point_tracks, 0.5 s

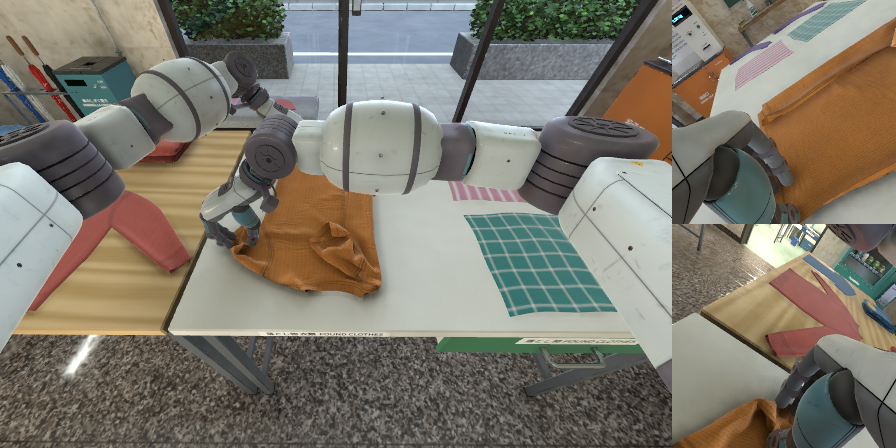R -216 34 580, -1 66 75, -100 -1 0, 28, tips 21 34 154, 30 82 155, 6 82 155. L -133 -208 798, 2 67 74, -100 1 2, 22, tips 21 -37 153, 30 -79 155, 6 -79 155. Base. Head 0 48. Camera 1275, 0 -67 -74
0: (221.2, 199.0, 0.490)
1: (249.3, 238.3, 0.580)
2: (227.9, 238.2, 0.580)
3: (0.021, 0.034, 0.154)
4: (0.030, 0.082, 0.155)
5: (0.006, 0.082, 0.155)
10: (285.7, 117.7, 0.709)
11: (285.0, 155.6, 0.798)
12: (298.6, 155.5, 0.798)
13: (0.021, -0.037, 0.153)
14: (0.030, -0.079, 0.155)
15: (0.006, -0.079, 0.155)
base: (0.000, 0.000, 0.000)
head: (0.003, 0.838)

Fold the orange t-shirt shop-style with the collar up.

0: (225.4, 200.1, 0.493)
1: (248.3, 239.0, 0.583)
2: (235.3, 238.9, 0.583)
3: (0.021, 0.045, 0.153)
4: (0.030, 0.073, 0.155)
5: (0.006, 0.073, 0.154)
10: (287.9, 119.3, 0.713)
11: (289.7, 156.9, 0.802)
12: (297.8, 156.8, 0.801)
13: (0.021, -0.046, 0.154)
14: (0.030, -0.070, 0.155)
15: (0.006, -0.070, 0.155)
